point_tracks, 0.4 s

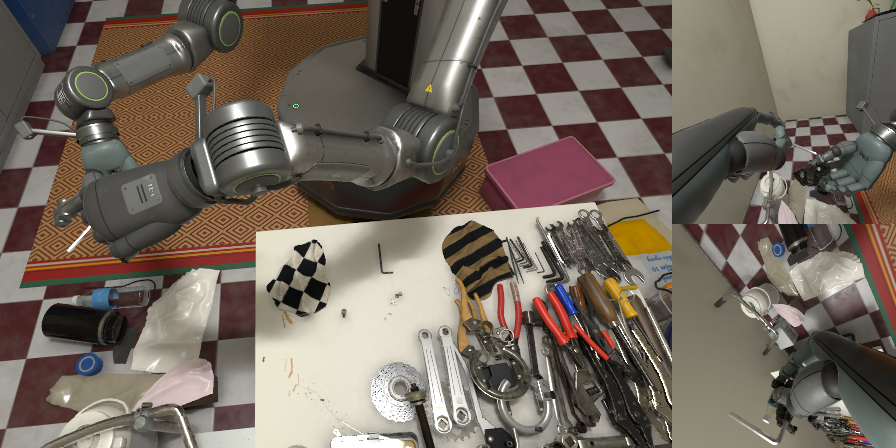R -358 19 680, 39 76 -53, -4 58 81, 1, tips 18 45 147, 24 65 149, 5 63 149, -15 60 144, -33 62 130. L -276 -9 564, -39 24 89, 85 -27 44, 0, tips 39 -93 112, 34 -131 144, 6 -48 76, -12 -45 70, -26 -45 65. Camera 830, -1 -52 -85
0: (105.3, 182.5, 0.743)
1: (110.4, 231.3, 0.671)
2: (115.5, 238.7, 0.688)
3: (0.018, 0.045, 0.147)
4: (0.024, 0.065, 0.149)
5: (0.005, 0.063, 0.149)
6: (-0.015, 0.060, 0.144)
7: (-0.033, 0.062, 0.130)
10: (123.4, 188.7, 0.457)
11: (136.4, 214.4, 0.569)
12: (120.4, 218.3, 0.560)
13: (0.039, -0.093, 0.112)
14: (0.034, -0.131, 0.144)
15: (0.006, -0.048, 0.076)
16: (-0.012, -0.045, 0.070)
17: (-0.026, -0.045, 0.065)

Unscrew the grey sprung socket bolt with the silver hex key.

0: (104.8, 179.8, 0.738)
1: (111.0, 230.9, 0.670)
2: (115.1, 237.7, 0.687)
3: (0.013, 0.081, 0.129)
4: (0.023, 0.041, 0.138)
5: (0.005, 0.052, 0.143)
6: (-0.014, 0.054, 0.142)
10: (90.3, 165.5, 0.464)
11: (127.6, 212.0, 0.573)
12: (111.4, 213.6, 0.568)
13: (0.040, -0.093, 0.112)
